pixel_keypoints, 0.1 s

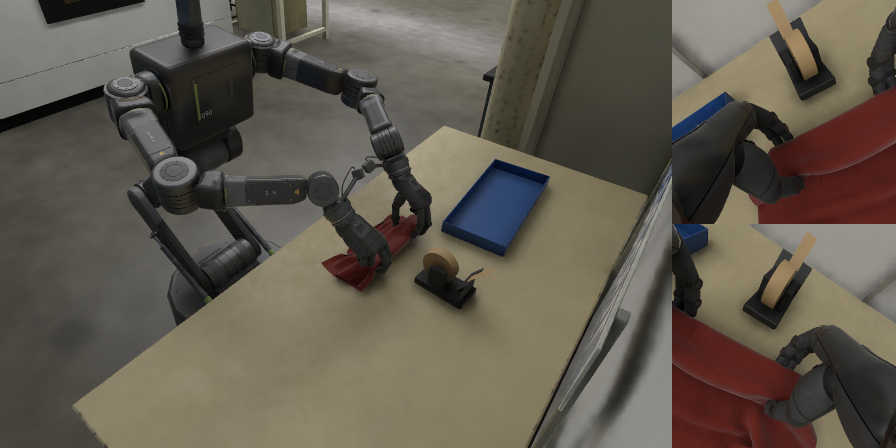R 86 87 1068, 13 68 72, 77 38 -51, 42, tips 14 15 125, 24 71 126, 7 71 126, -10 43 56, -22 42 51. L 183 12 1157, -8 85 51, -78 -38 50, 42, tips 15 -14 125, 24 -71 126, 7 -71 126, -10 -43 56, -22 -42 51. Base. Camera 1592, 0 -76 -64

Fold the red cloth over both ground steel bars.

R533483475529531473545544480t503533492i498483495m499483494r500500500l501500501 L581425477564485475580494481t502465491i498519495m499516494r500500500l500500500 B500500500
